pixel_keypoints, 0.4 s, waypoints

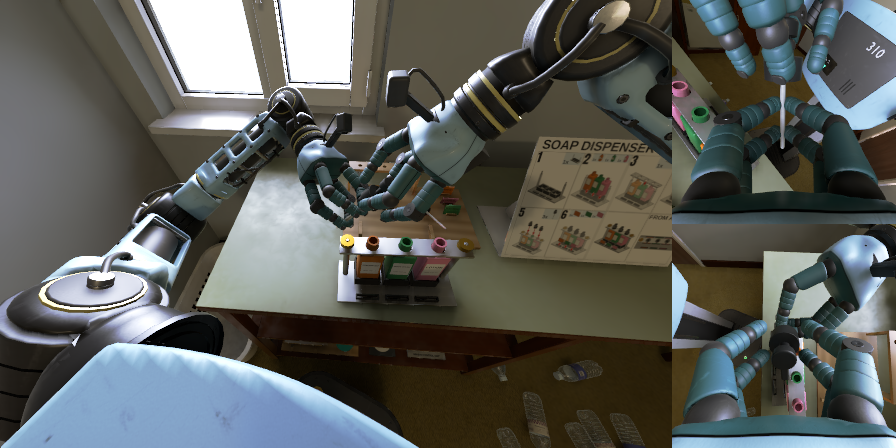R 58 -41 317, -56 47 69, 6 -80 60, 34, tips 19 -25 131, 19 26 131, -19 25 131, -19 -25 131. L 22 -14 359, 46 85 -26, -71 18 -68, 0, tips 19 7 130, 19 -9 130, -19 -9 130, -19 6 130. Base. Camera 531, 0 -64 -77

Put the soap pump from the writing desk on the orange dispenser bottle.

R620358500542471513540440488t500509500i500494500m500493500r500507500 L480398502t500490495i500518491m500517491r500485492 B500500501
